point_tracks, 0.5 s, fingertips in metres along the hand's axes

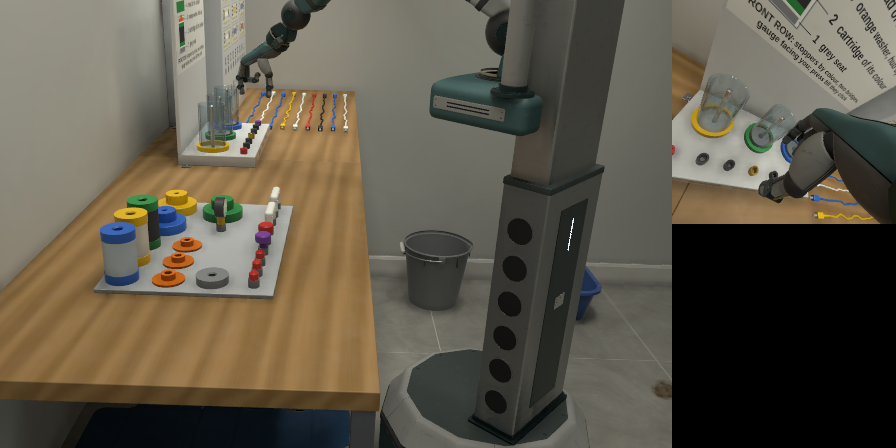R -221 -361 1847, -4 93 37, -92 -18 35, 43, tips 15 7 124, 15 87 126, 6 44 74. Base. Camera 518, 3 -93 -37
0: (253.5, 45.3, 1.802)
1: (264.2, 91.7, 1.836)
2: (243.8, 89.2, 1.858)
3 thumb: (0.015, 0.007, 0.124)
4 index: (0.015, 0.087, 0.126)
5 middle: (0.006, 0.044, 0.074)
base: (0.000, 0.000, 0.000)

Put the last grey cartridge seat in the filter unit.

0: (258.4, 51.2, 1.806)
1: (269.2, 97.4, 1.839)
2: (248.7, 94.9, 1.862)
3 thumb: (0.015, 0.006, 0.124)
